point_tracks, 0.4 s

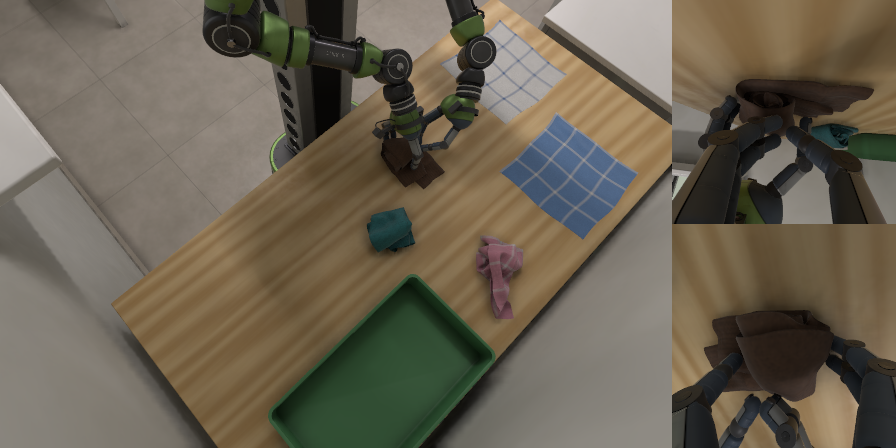R 172 -193 1068, 7 44 90, -51 -76 41, 92, tips 0 -55 146, 12 54 147, -12 54 147. L 220 -205 1044, -67 61 42, 55 79 -27, 4, tips 0 11 146, 12 -10 147, -12 -10 147. Base. Camera 1750, 1 -33 -94
0: (404.8, 118.5, 0.961)
1: (413.5, 164.0, 1.046)
2: (388.7, 134.7, 1.091)
3: (0.000, -0.055, 0.146)
4: (0.012, 0.054, 0.147)
5: (-0.012, 0.054, 0.147)
10: (458.9, 108.3, 0.993)
11: (424.0, 145.9, 1.041)
12: (418.3, 139.0, 1.047)
13: (0.000, 0.011, 0.146)
14: (0.012, -0.010, 0.147)
15: (-0.012, -0.010, 0.147)
base: (0.000, 0.000, 0.000)

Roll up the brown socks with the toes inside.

0: (404.2, 118.3, 0.963)
1: (413.6, 164.3, 1.046)
2: (388.6, 135.2, 1.094)
3: (0.000, -0.055, 0.145)
10: (459.0, 108.3, 0.993)
11: (424.2, 146.0, 1.041)
12: (418.4, 139.0, 1.047)
14: (0.012, -0.010, 0.146)
